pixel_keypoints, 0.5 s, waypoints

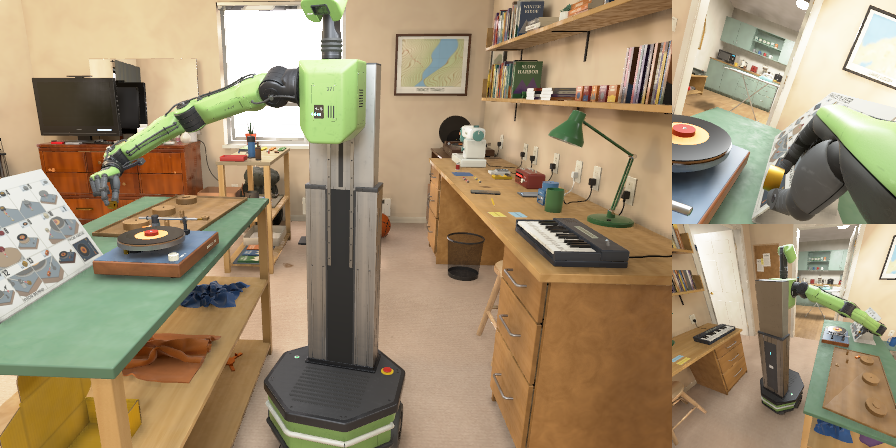R -692 -64 1430, 23 94 -24, -14 -21 -97, 10, tips 16 30 124, 16 65 125, 7 45 63, -10 43 56. Base. Camera 475, 0 -96 -27

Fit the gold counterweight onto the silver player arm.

R282428509293482514289481521t502514496i502486495m500500500r500500500 B500500500
